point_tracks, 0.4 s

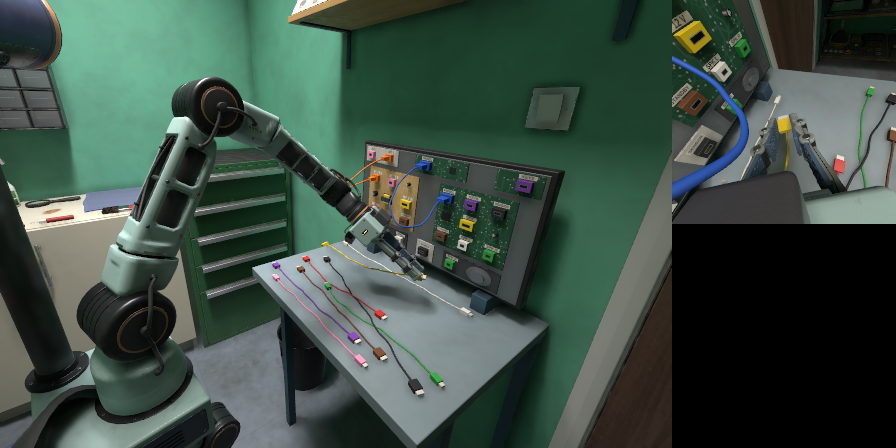R 194 112 766, 71 71 -4, -37 32 -87, 22. Base. Camera 488, 2 -93 -37
0: (378.4, 233.8, 0.771)
1: (414.1, 264.2, 0.784)
2: (411.5, 271.7, 0.747)
base: (0.000, 0.000, 0.000)

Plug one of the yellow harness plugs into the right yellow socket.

0: (391.2, 235.5, 0.708)
1: (427.2, 264.8, 0.738)
2: (428.9, 268.9, 0.719)
